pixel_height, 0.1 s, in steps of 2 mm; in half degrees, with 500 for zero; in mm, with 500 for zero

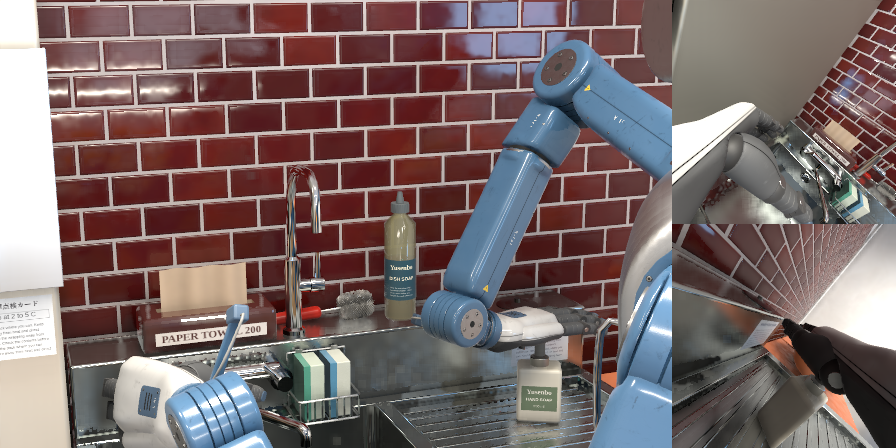R 348 638 1639, 37 89 26, 71 -46 53, 42, tips 79 147 105, 38 203 138, 6 218 145, -25 205 139, -57 174 121. L -192 473 1209, 23 37 90, 96 5 -27, 136, tips 21 15 175, 30 -148 177, 6 -149 178, -18 -150 173, -40 -147 146. Camera 1529, 0 21 98, 100 2 0

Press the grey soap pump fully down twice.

R539363459502500499501t500500500i500500500m500500500r500500500 L194384528500500500500
